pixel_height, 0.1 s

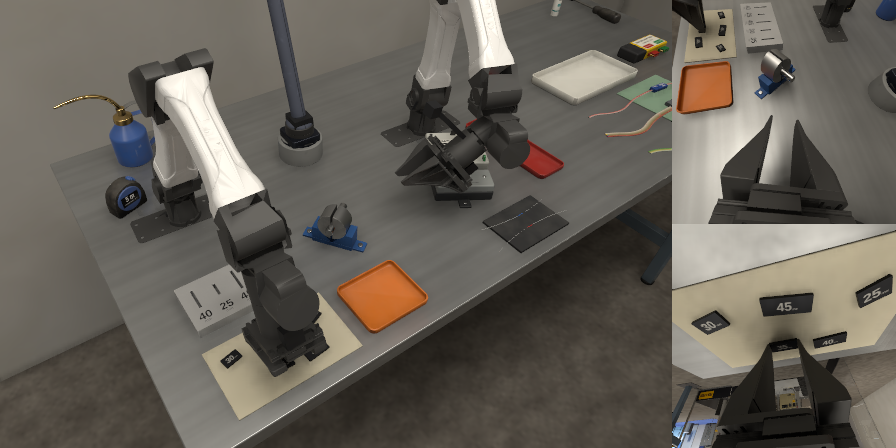R -80 713 430, 18 94 -28, 83 0 55, 34. L 132 624 764, -74 62 -26, -25 10 96, 29. Camera 731, 1 70 71, 100 -1 0

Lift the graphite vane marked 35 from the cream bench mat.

R282337052498491495497 L404173121483514494497
